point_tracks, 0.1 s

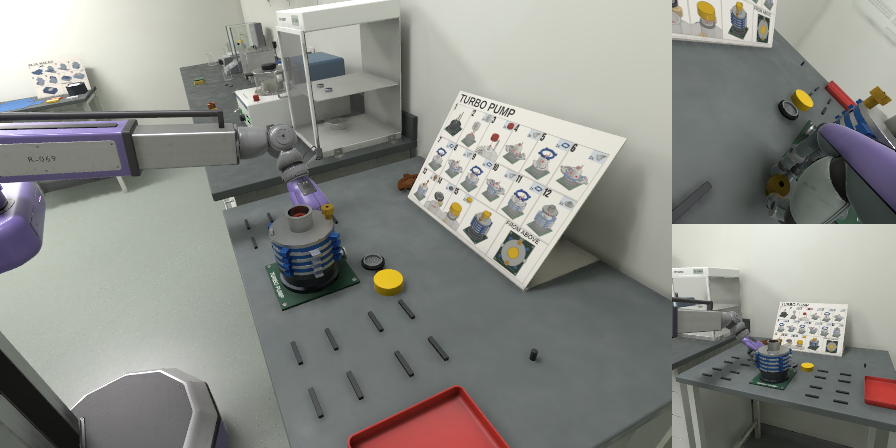R -36 15 892, 10 83 54, 53 41 -74, 15, tips 15 32 121, 25 63 123, 7 63 122, -8 30 73, -16 31 64. Base. Camera 516, -11 -84 -54
0: (313.6, 185.2, 0.827)
1: (316.7, 226.0, 0.905)
2: (324.1, 232.2, 0.879)
3: (0.015, 0.032, 0.121)
4: (0.025, 0.063, 0.123)
5: (0.007, 0.063, 0.122)
6: (-0.008, 0.030, 0.073)
7: (-0.016, 0.031, 0.064)
base: (0.000, 0.000, 0.000)

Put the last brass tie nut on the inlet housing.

0: (313.6, 185.1, 0.826)
1: (318.2, 227.2, 0.899)
2: (322.5, 230.8, 0.884)
3: (0.019, 0.060, 0.108)
4: (0.021, 0.045, 0.117)
5: (0.006, 0.049, 0.116)
6: (-0.008, 0.029, 0.069)
7: (-0.015, 0.030, 0.060)
